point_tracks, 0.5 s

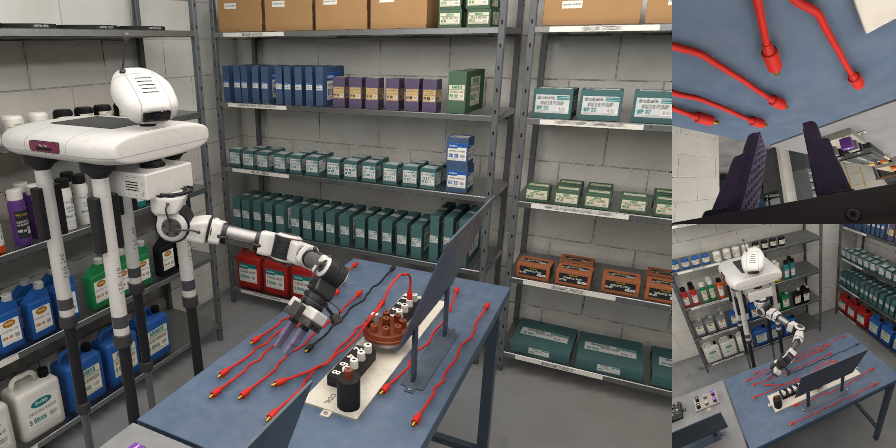R -131 310 1400, -55 82 -18, 60 24 -76, 32. Base. Camera 835, -1 -95 -31
0: (309.5, 305.8, 1.421)
1: (277.6, 341.8, 1.420)
2: (288.6, 350.3, 1.380)
base: (0.000, 0.000, 0.000)

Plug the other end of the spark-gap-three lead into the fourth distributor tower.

0: (314.2, 324.1, 1.441)
1: (282.4, 359.5, 1.438)
2: (293.5, 368.4, 1.399)
